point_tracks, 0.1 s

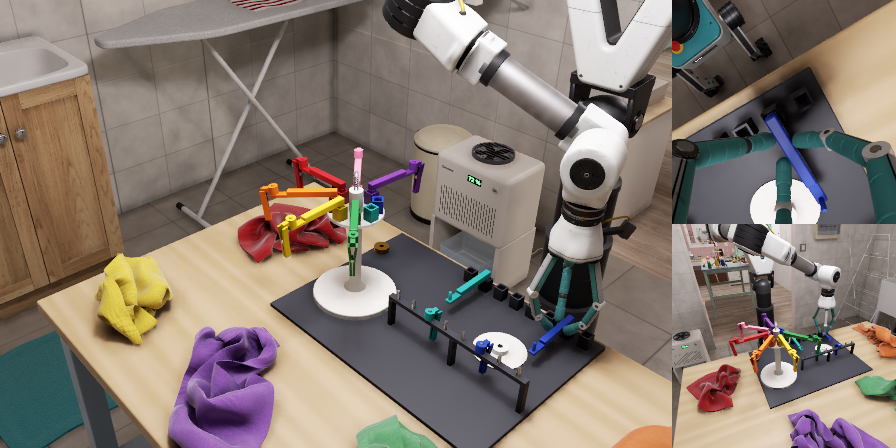R 360 160 1147, 0 84 54, -31 51 -80, 19, tips 0 -16 200, 14 8 200, -13 7 200. Base. Camera 803, 0 -84 -54
0: (570.8, 261.6, 1.082)
1: (558.4, 314.5, 1.162)
2: (557.0, 329.4, 1.131)
3: (0.000, -0.016, 0.200)
4: (0.014, 0.008, 0.200)
5: (-0.013, 0.007, 0.200)
base: (0.000, 0.000, 0.000)

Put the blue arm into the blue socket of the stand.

0: (570.5, 263.0, 1.084)
1: (558.1, 317.2, 1.161)
2: (556.9, 329.1, 1.136)
3: (0.000, -0.010, 0.198)
4: (0.008, 0.005, 0.198)
5: (-0.008, 0.005, 0.198)
